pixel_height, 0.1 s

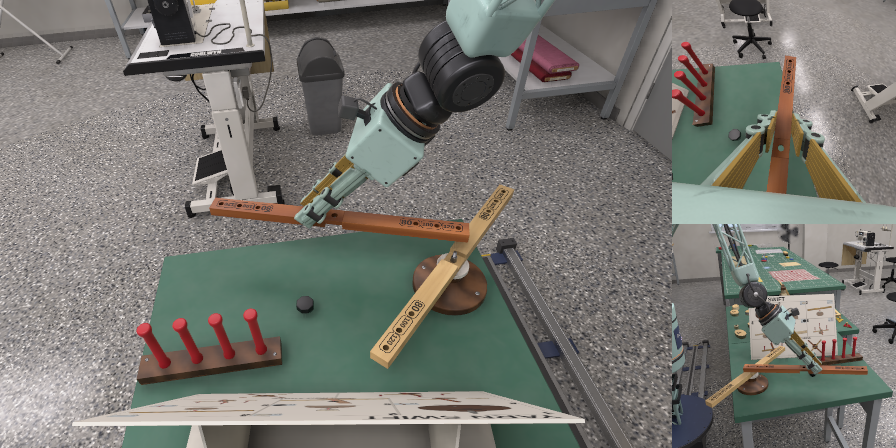R -68 492 578, -62 77 13, 20 -1 98, 29. Camera 623, -4 68 73, 100 5 0

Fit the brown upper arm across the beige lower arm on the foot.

R336206141499512497491
